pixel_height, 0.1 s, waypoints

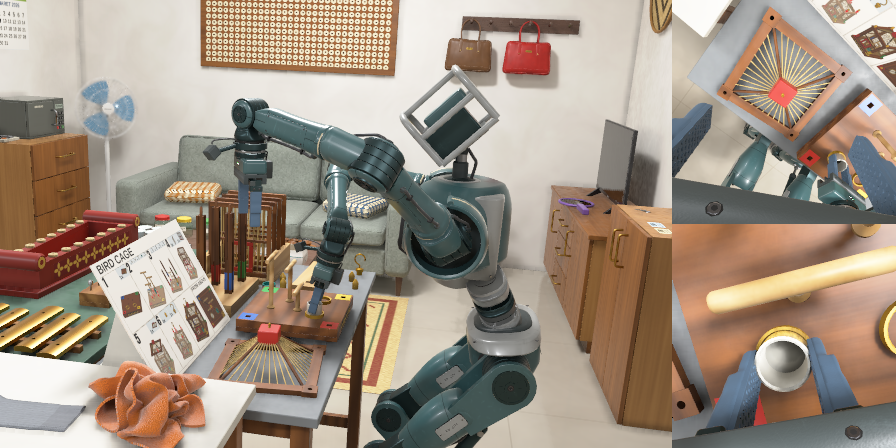R -26 621 1635, -23 97 4, 18 0 98, 37. L -167 327 1377, 0 100 0, -32 0 95, 110. Base. Camera 689, 1 24 97, 100 -5 0

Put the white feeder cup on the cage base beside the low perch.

R314304068501500501527 L248213362500502500500 B500500500
